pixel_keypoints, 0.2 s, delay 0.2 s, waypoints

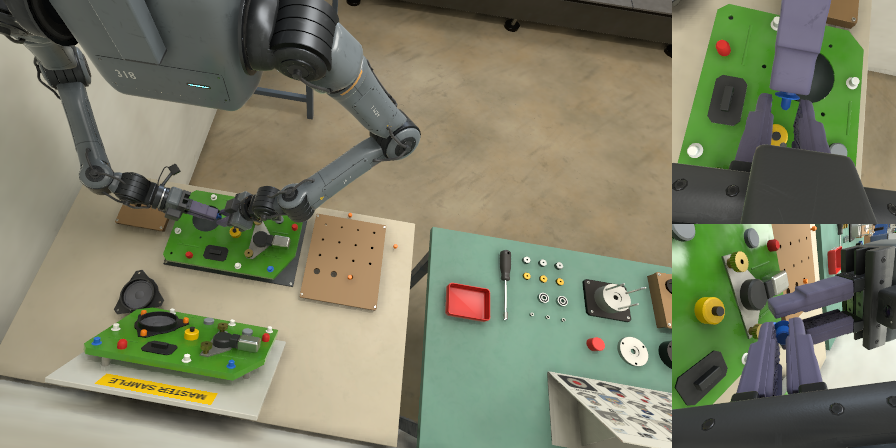R -353 -28 1037, 85 31 42, 51 -28 -82, 11. L -322 -17 1050, -73 17 66, 15 -90 40, 22. Base. Camera 1135, 5 -40 -92

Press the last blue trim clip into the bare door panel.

R328466493371489497372487507 L417478501395479502390502499 B500500500
